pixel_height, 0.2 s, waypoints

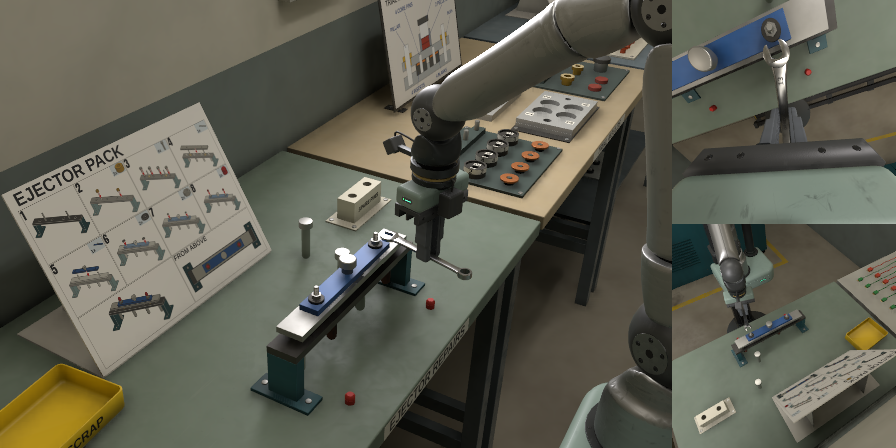R 148 639 1023, 1 100 0, 72 -1 69, 12. Camera 795, 1 50 86, 100 -1 0

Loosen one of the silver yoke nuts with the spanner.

R427256143500500500488
